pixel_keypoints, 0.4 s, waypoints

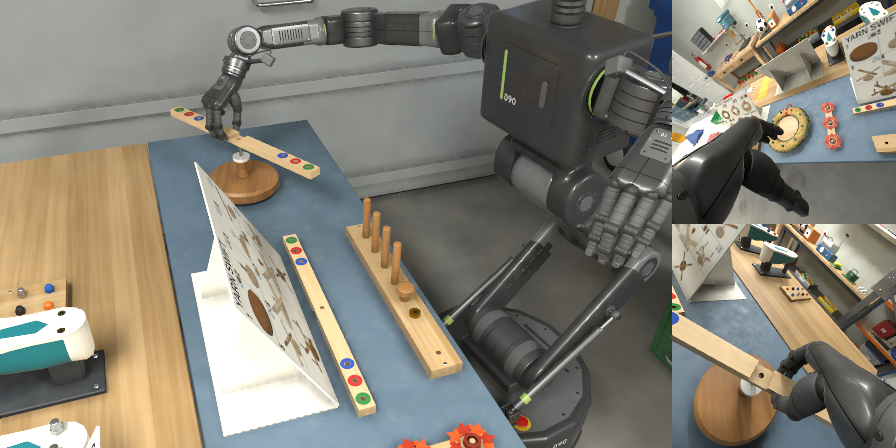R -262 -224 1543, 8 85 52, -66 44 -61, 24, tips 15 27 124, 23 66 125, 6 66 125, -10 43 56, -22 42 51. L 360 7 803, -1 82 58, 70 -41 59, 96, tips 15 12 123, 21 -106 124, 4 -106 125, -13 -107 122, -28 -104 102. Base. Camera 852, 0 -82 -58

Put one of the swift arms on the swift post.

R384296503398363500389369505t503530489i498484495m500488496r500500500l501499501 L806382500 B500500500
